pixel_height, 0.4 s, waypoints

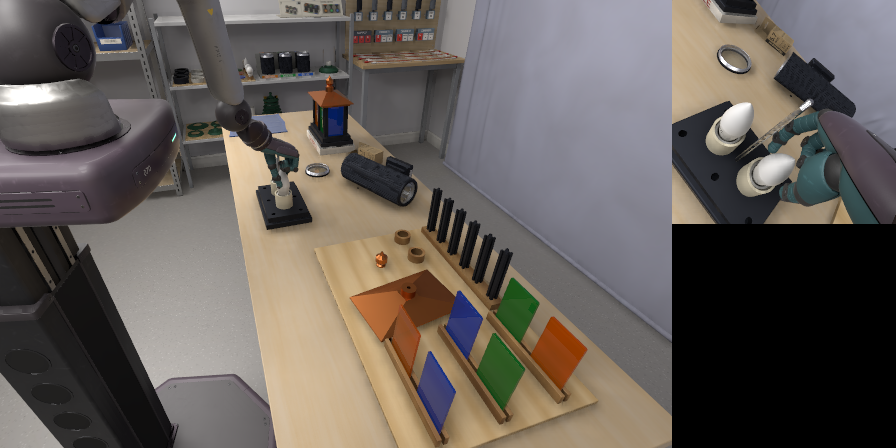R -141 459 888, 1 100 3, 76 -3 65, 14, tips -3 27 125, 32 67 125, 7 45 70, -10 42 61, -22 41 56. Base. Camera 578, 0 56 83, 100 -1 0

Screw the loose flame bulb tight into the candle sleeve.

R282177118500500500486t509512500i496488498m500500499l501500499 B500500500
